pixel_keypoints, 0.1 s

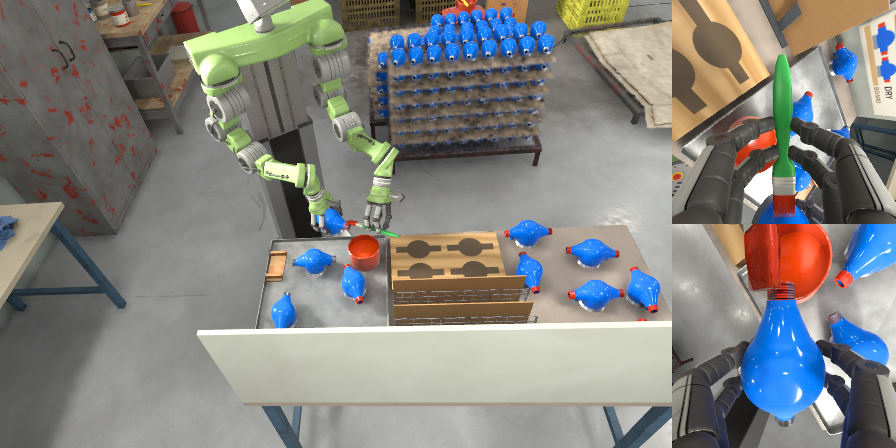R -21 -10 1712, 32 59 74, -49 77 -40, 69, tips 19 -43 146, 18 42 147, -18 41 146, -18 -43 147. L 140 16 1605, -10 97 23, -60 13 -79, 12, tips 18 12 146, 18 -16 146, -18 -11 145, -18 11 145. Base. Camera 1396, -12 -68 -73

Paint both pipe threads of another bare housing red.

R482463499498483498488506501t500535491i502448480m502449480r502555479 L545455508540505511542504505t500468480i500546467m500544467r500458469 B500500500
